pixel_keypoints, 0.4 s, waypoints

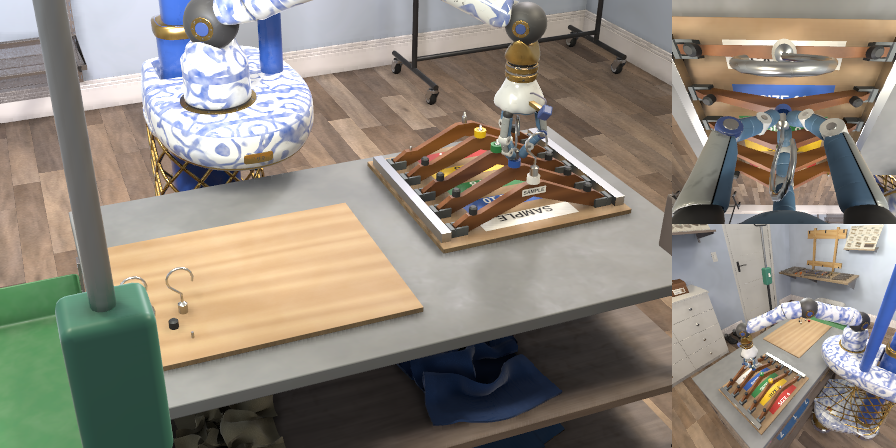R 342 -141 1799, 2 86 51, -99 -7 15, 10, tips 0 -14 146, 10 6 146, -11 7 147. Base. Camera 921, -2 -86 -51

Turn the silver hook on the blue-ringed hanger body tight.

R682303500682391501672389500t500502499i497499499m503497498 B500500500
